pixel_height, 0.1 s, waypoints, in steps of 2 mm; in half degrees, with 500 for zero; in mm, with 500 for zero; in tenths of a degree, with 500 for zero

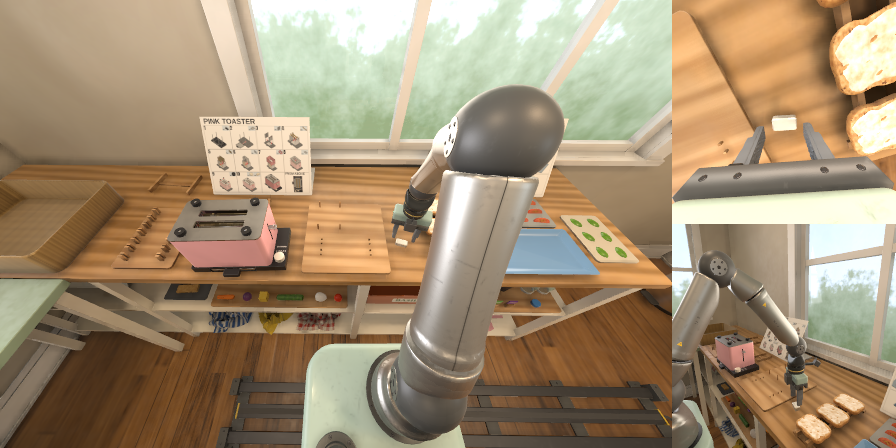R 232 614 457, 0 100 0, 95 0 -30, 54. Base. Camera 1480, 0 77 64, 100 0 0

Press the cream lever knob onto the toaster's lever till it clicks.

R402239422500500500500 B500500500
